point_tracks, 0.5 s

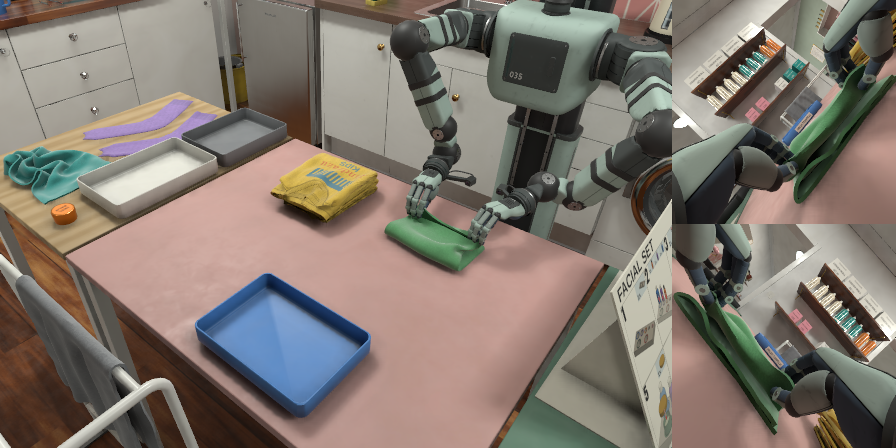R 198 -24 1225, -33 94 1, -39 -12 -91, 1, tips 13 36 102, 17 51 105, 3 49 105, -11 46 102. L 310 29 1144, -54 82 18, 64 26 73, 0, tips 14 -37 102, 17 -51 105, 3 -49 105, -10 -44 102. Base. Camera 1534, 0 -81 -59
0: (435.0, 165.3, 1.224)
1: (419.4, 213.6, 1.235)
2: (417.2, 212.4, 1.215)
3: (0.013, 0.036, 0.102)
4: (0.017, 0.051, 0.105)
5: (0.003, 0.049, 0.105)
6: (-0.011, 0.046, 0.102)
10: (507.0, 190.9, 1.122)
11: (476.5, 237.0, 1.151)
12: (472.6, 234.8, 1.136)
13: (0.014, -0.037, 0.102)
14: (0.017, -0.051, 0.105)
15: (0.003, -0.049, 0.105)
16: (-0.010, -0.044, 0.102)
base: (0.000, 0.000, 0.000)

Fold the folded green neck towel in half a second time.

0: (434.8, 165.4, 1.224)
1: (419.1, 213.7, 1.235)
2: (417.1, 212.5, 1.216)
3: (0.014, 0.049, 0.097)
4: (0.017, 0.040, 0.101)
5: (0.004, 0.043, 0.103)
6: (-0.011, 0.045, 0.102)
10: (503.6, 194.4, 1.123)
11: (475.5, 241.0, 1.158)
12: (471.2, 239.5, 1.144)
13: (0.015, -0.049, 0.097)
14: (0.017, -0.038, 0.100)
15: (0.004, -0.044, 0.103)
